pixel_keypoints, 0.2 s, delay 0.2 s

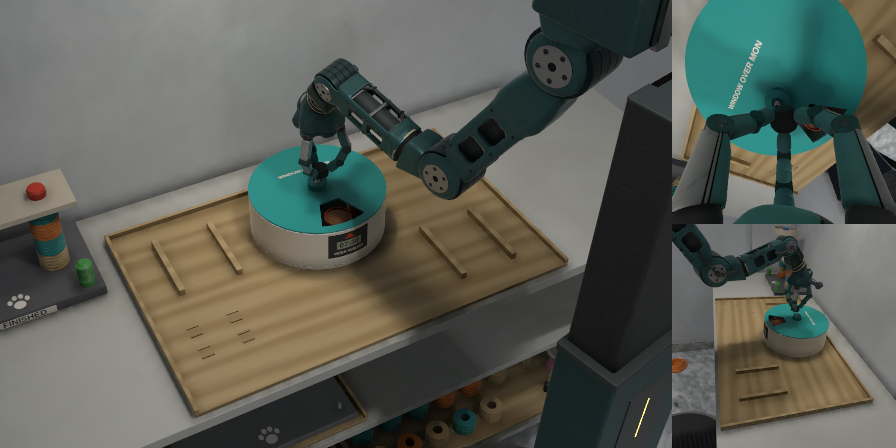R -33 -117 1865, 0 75 66, 49 57 -65, 28, tips 0 -22 152, 19 11 152, -19 11 152. Base. Camera 1333, 0 -74 -67

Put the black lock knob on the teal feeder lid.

R480333506477401503485414509t500509496i489493495m512490494 B500500500
